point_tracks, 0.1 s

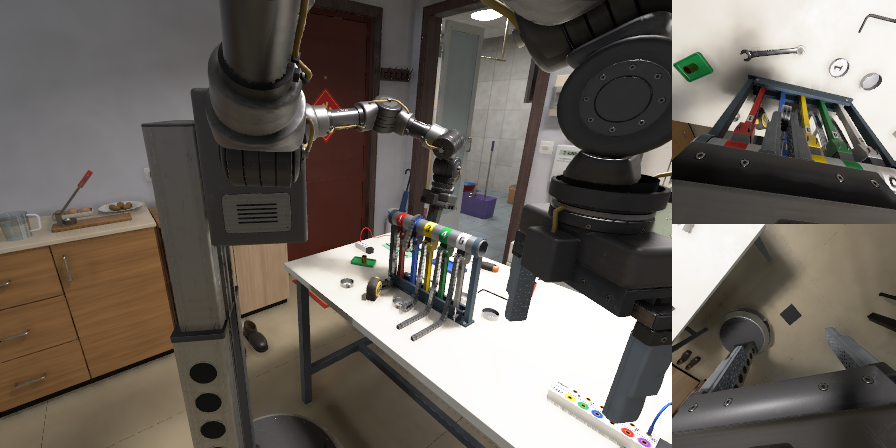R 201 111 294, 0 94 34, 12 33 -93, 110. L 331 8 1139, -20 96 19, 58 27 -77, 10. Base. Camera 623, 0 -94 -33
0: (594.6, 220.8, 0.254)
1: (513.3, 305.8, 0.355)
2: (628.6, 409.6, 0.234)
10: (439.1, 191.4, 1.116)
11: (433.7, 226.4, 1.128)
12: (426.7, 224.0, 1.151)
base: (0.000, 0.000, 0.000)

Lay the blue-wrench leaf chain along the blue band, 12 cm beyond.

0: (594.4, 220.7, 0.254)
1: (513.2, 305.8, 0.355)
2: (628.4, 409.5, 0.234)
10: (439.0, 191.3, 1.116)
11: (436.6, 227.4, 1.118)
12: (423.9, 223.0, 1.160)
